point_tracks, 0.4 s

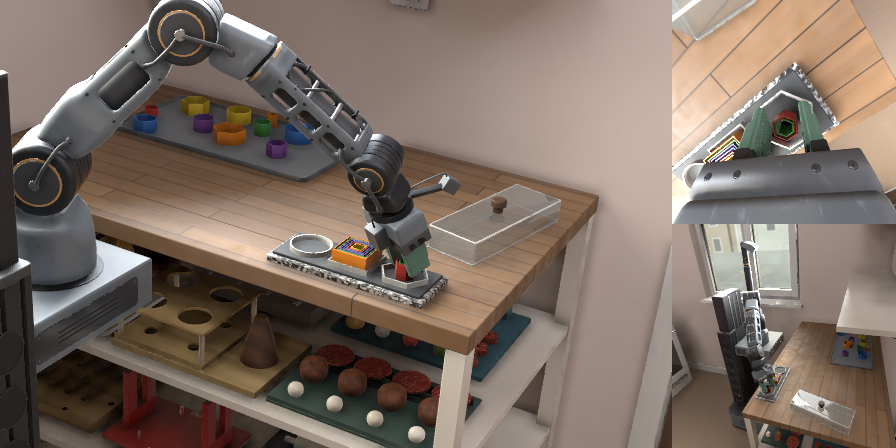R 115 55 1741, 29 75 59, 53 39 -75, 36. Base. Camera 827, 7 -90 -42
0: (387.7, 199.7, 1.670)
1: (397.8, 250.6, 1.762)
2: (418.6, 265.3, 1.720)
base: (0.000, 0.000, 0.000)

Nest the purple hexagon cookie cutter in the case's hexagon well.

0: (388.1, 184.6, 1.663)
1: (396.7, 235.5, 1.759)
2: (420.6, 251.9, 1.710)
